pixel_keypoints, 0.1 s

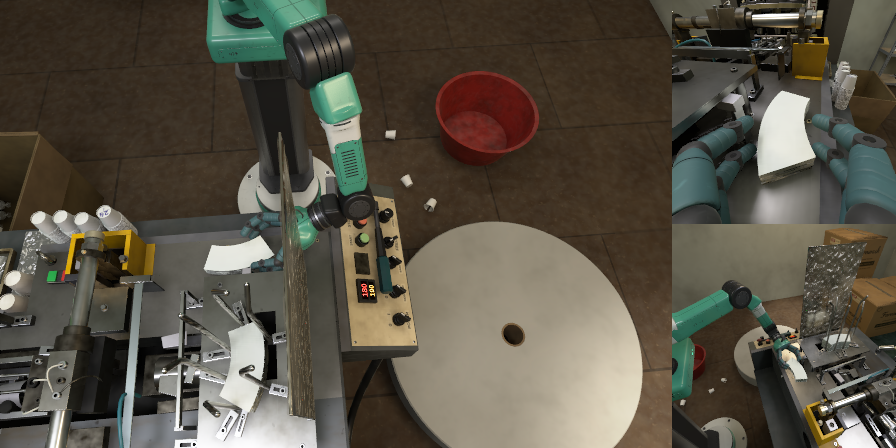R -178 57 961, -87 44 20, -34 -85 39, 65, tips 19 -41 147, 18 40 147, -18 41 147, -18 -42 147. Camera 1832, 1 -42 -91

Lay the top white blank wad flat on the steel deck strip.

R465501500424564499414510501t500499500i500503500m500502500r500498500
